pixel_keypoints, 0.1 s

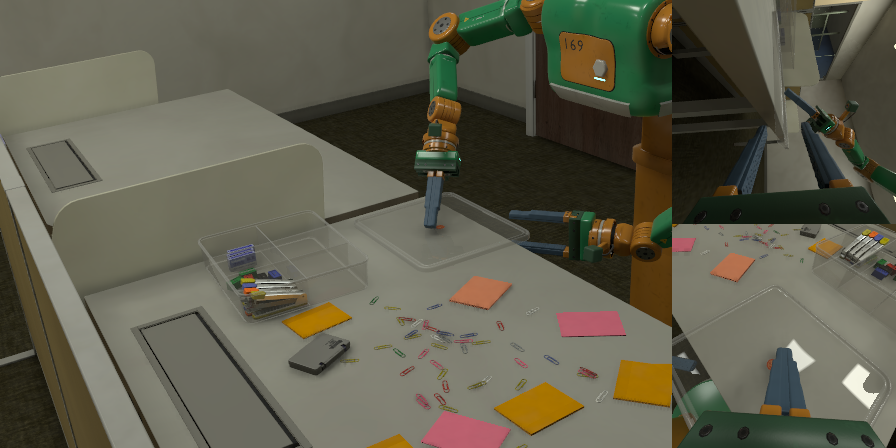R 178 -5 1581, -15 94 -30, -94 -4 34, 0. L 333 11 1546, -89 -9 44, -11 -91 -41, 50. Camera 668, -10 -91 -40

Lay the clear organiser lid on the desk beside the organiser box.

R588413494588502494575501495 L744517500677482500679533500
